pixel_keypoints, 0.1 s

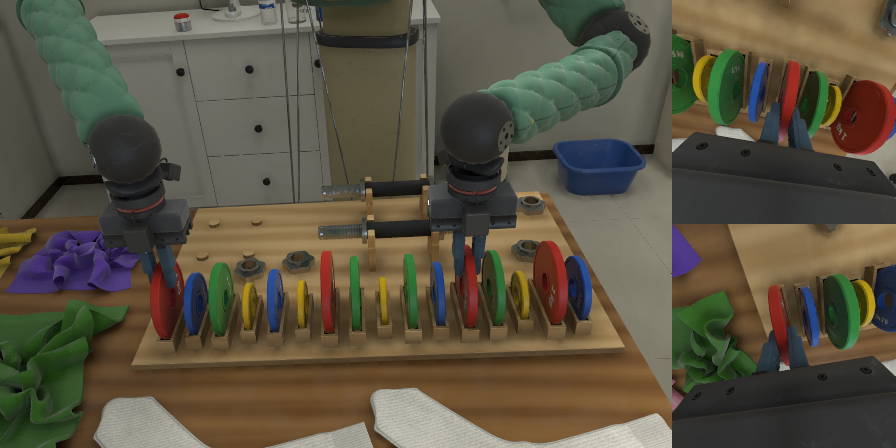R -253 79 847, 7 84 54, 100 -5 -5, 12. L 186 58 823, 7 84 53, 100 -5 -5, 12. Camera 613, -7 -84 -54

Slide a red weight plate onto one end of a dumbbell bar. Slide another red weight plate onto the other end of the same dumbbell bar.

R304460488318567488331567489 L635434488638545489623547488
